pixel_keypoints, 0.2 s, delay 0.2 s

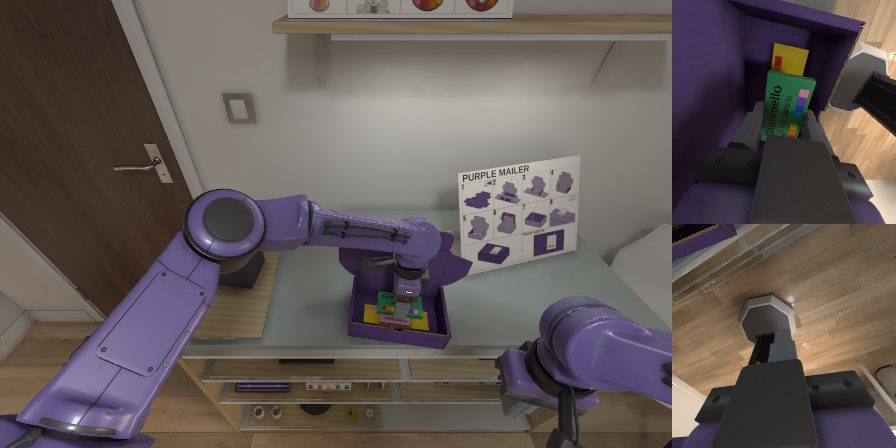R 275 283 430, 0 76 65, 97 16 -18, 0. L 150 186 652, 0 76 65, -15 64 -75, 55. Base. Head 14 41. Camera 1467, 0 -76 -65

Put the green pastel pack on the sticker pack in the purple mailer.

R712721501664764502682771500 L567583543559647545559611533 B500500500
